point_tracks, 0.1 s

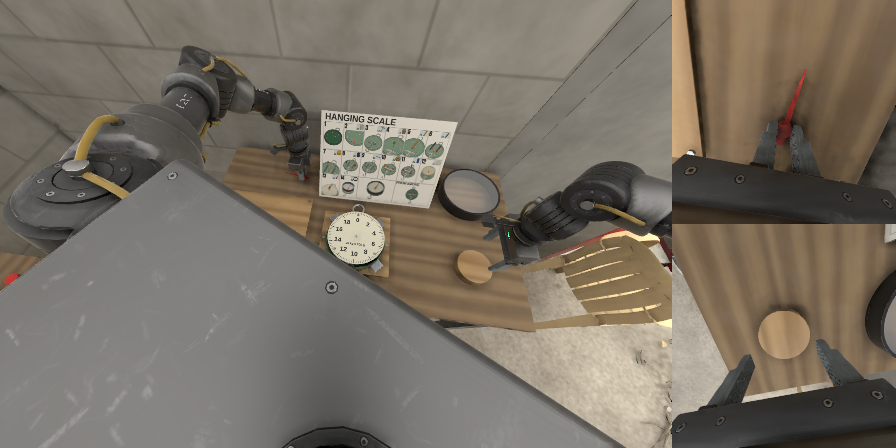R 431 78 620, 0 45 89, 13 -88 45, 80. L -134 -200 903, 0 45 89, 22 -87 44, 18. Base. Head 34 63. Camera 725, 0 -45 -89
0: (523.0, 233.6, 0.513)
1: (494.0, 269.0, 0.597)
2: (487.6, 234.9, 0.642)
10: (297.3, 151.6, 0.796)
11: (303.0, 169.9, 0.912)
12: (300.3, 177.2, 0.895)
base: (0.000, 0.000, 0.000)
head: (0.599, 1.101)

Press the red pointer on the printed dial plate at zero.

0: (523.1, 233.7, 0.513)
1: (494.0, 269.0, 0.597)
2: (487.6, 235.0, 0.642)
10: (297.2, 151.6, 0.796)
11: (302.3, 171.6, 0.907)
12: (300.9, 175.5, 0.899)
head: (0.598, 1.100)
